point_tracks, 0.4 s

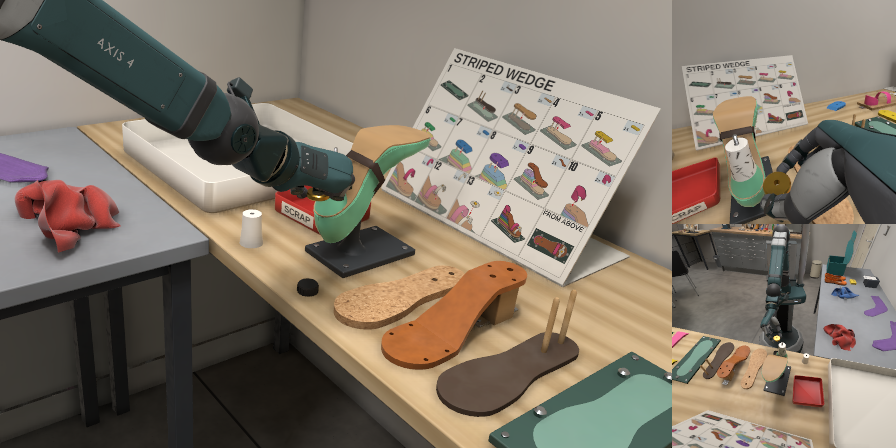R -22 -43 948, -8 32 95, 100 5 6, 17, tips 15 24 124, 16 67 125, 6 45 63. Camera 1326, 8 -90 -44
0: (323.9, 155.2, 0.834)
1: (305.1, 190.6, 0.947)
2: (332.0, 192.1, 0.949)
3: (0.015, 0.024, 0.124)
4: (0.016, 0.067, 0.125)
5: (0.006, 0.045, 0.063)

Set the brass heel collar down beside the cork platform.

0: (315.4, 227.1, 0.858)
1: (303.6, 254.0, 0.971)
2: (319.0, 254.9, 0.972)
3: (0.016, 0.034, 0.122)
4: (0.017, 0.055, 0.122)
